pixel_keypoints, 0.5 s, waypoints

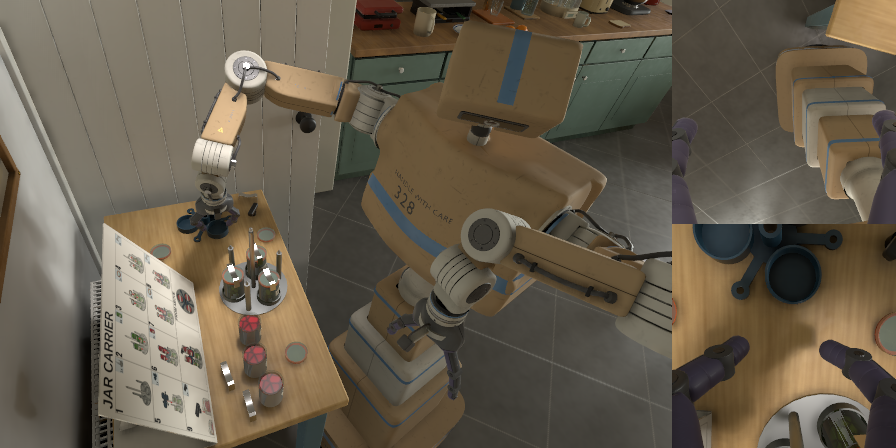R -327 2 1174, -21 47 86, 93 -19 33, 52, tips 0 -34 146, 0 34 146. L 150 237 756, -10 71 70, -62 -60 52, 126, tips 0 75 146, 0 -74 147. Base. Camera 955, 10 -71 -70

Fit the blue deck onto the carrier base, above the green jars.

R365444570358480567377475562t500510499i500489499 L602643500
